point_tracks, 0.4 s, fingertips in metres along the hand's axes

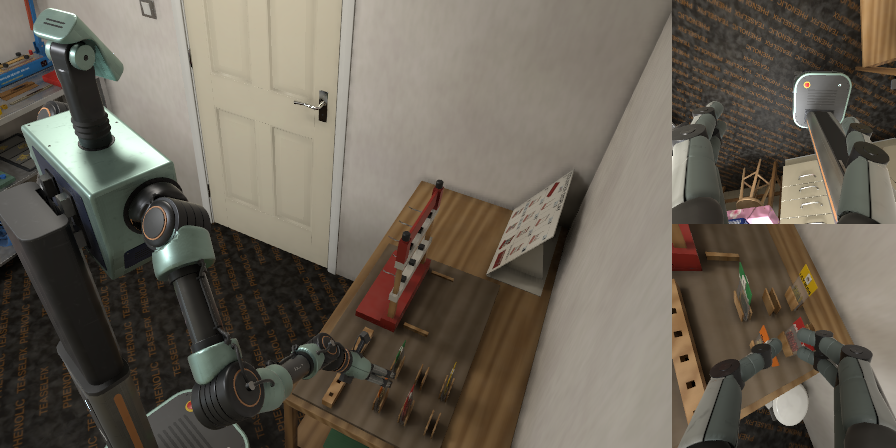R 117 383 1323, 67 39 63, 62 17 -76, 16, tips 0 -11 146, 12 22 147, -12 22 147. L -548 43 1638, -8 73 68, 66 55 -51, 126, tips 0 75 145, 12 -74 147, -12 -74 147. Base. Camera 1329, 5 -75 -66
0: (350.3, 362.7, 1.247)
1: (376.1, 370.2, 1.336)
2: (385.8, 375.7, 1.309)
3 thumb: (0.000, -0.011, 0.146)
4 index: (0.012, 0.022, 0.147)
5 middle: (-0.012, 0.022, 0.147)
10: (155.7, 208.3, 1.556)
11: (173.4, 250.0, 1.601)
12: (150.5, 223.9, 1.675)
13 thumb: (0.000, 0.075, 0.145)
14 index: (0.012, -0.074, 0.147)
15 middle: (-0.012, -0.074, 0.147)
base: (0.000, 0.000, 0.000)

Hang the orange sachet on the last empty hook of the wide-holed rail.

0: (345.9, 377.2, 1.240)
1: (367.9, 385.4, 1.334)
2: (378.6, 390.8, 1.308)
4 index: (0.012, 0.022, 0.146)
5 middle: (-0.012, 0.023, 0.147)
10: (155.7, 208.4, 1.556)
11: (173.3, 250.0, 1.601)
12: (150.4, 223.9, 1.674)
